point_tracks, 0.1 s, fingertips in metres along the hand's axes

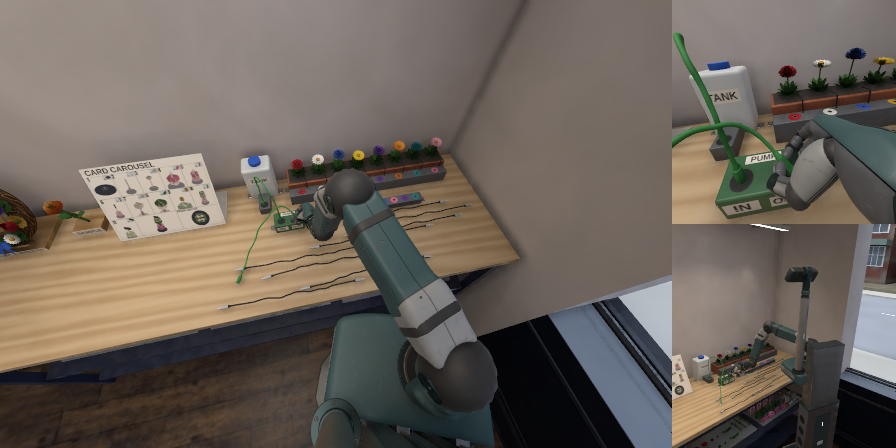R -170 -30 1008, -70 24 67, 24 -81 54, 1, tips 21 35 106, 18 57 107, 7 45 63. Base. Head 10 57. Camera 893, 0 -54 -84
0: (312.2, 207.4, 0.927)
1: (292.7, 217.6, 1.002)
2: (294.4, 213.7, 1.013)
3 thumb: (0.021, 0.035, 0.106)
4 index: (0.018, 0.057, 0.107)
5 middle: (0.007, 0.045, 0.063)
base: (0.000, 0.000, 0.000)
head: (0.172, 0.998)

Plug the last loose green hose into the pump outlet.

0: (312.0, 208.6, 0.930)
1: (292.6, 218.7, 1.006)
2: (294.2, 214.8, 1.016)
3 thumb: (0.020, 0.052, 0.096)
4 index: (0.022, 0.039, 0.095)
